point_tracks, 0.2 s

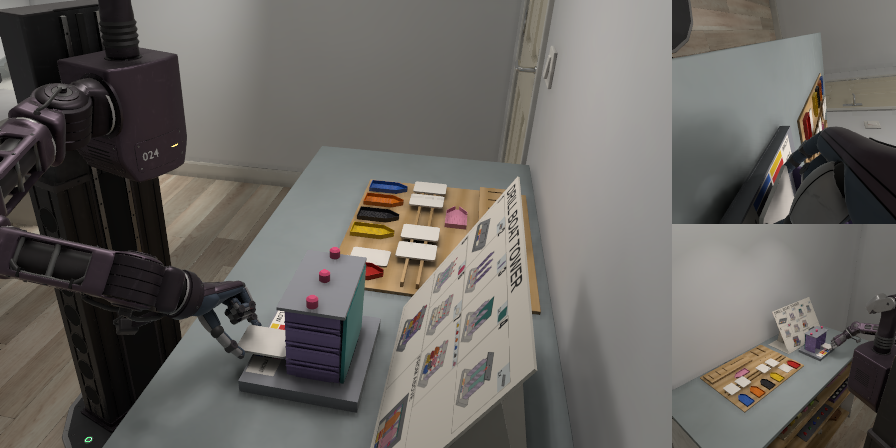R -131 165 857, 60 76 25, 24 -47 85, 36, tips 13 6 104, 12 72 105, 5 38 53, -8 36 47, -18 35 43. Base. Camera 1419, 1 -88 -47
0: (191.7, 275.0, 0.827)
1: (238.8, 347.4, 0.833)
2: (252.8, 323.5, 0.880)
3: (0.013, 0.006, 0.104)
4: (0.012, 0.072, 0.105)
5: (0.005, 0.038, 0.053)
6: (-0.008, 0.036, 0.047)
7: (-0.018, 0.035, 0.043)
base: (0.000, 0.000, 0.000)

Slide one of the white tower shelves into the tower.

0: (198.7, 275.9, 0.826)
1: (247.8, 345.0, 0.838)
2: (257.7, 327.5, 0.872)
3: (0.013, 0.020, 0.103)
4: (0.013, 0.059, 0.104)
6: (-0.008, 0.035, 0.048)
7: (-0.018, 0.035, 0.042)
